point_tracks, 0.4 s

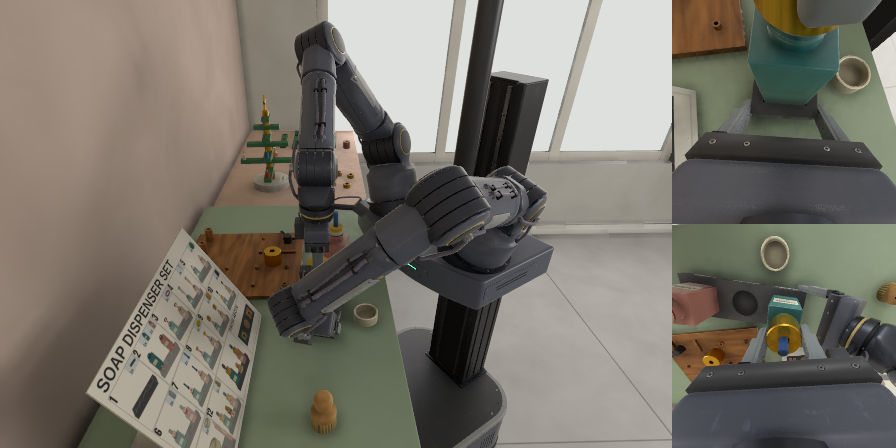R -37 90 866, 0 86 50, 2 50 -86, 46. L -45 225 901, 13 34 93, 98 11 -18, 88. Base. Camera 672, 0 -86 -50
0: (316.2, 216.2, 0.805)
1: (317.9, 256.7, 0.894)
2: (317.3, 275.1, 0.837)
10: (303.2, 318.2, 0.789)
11: (338.4, 328.8, 0.891)
12: (291.0, 321.4, 0.910)
base: (0.000, 0.000, 0.000)

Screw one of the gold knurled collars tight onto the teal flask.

0: (316.4, 217.7, 0.807)
1: (318.0, 259.4, 0.891)
2: (317.5, 274.9, 0.843)
10: (303.3, 318.1, 0.789)
11: (336.9, 328.5, 0.891)
12: (292.6, 321.6, 0.910)
